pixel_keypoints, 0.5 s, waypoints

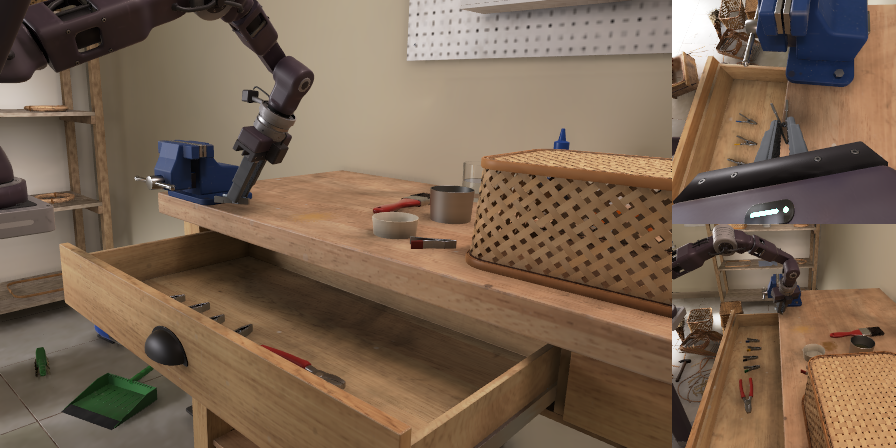R -192 -59 1087, -47 78 41, 43 -21 88, 14. Camera 1118, 2 -97 -23

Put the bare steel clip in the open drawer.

R424364492396442497402440486
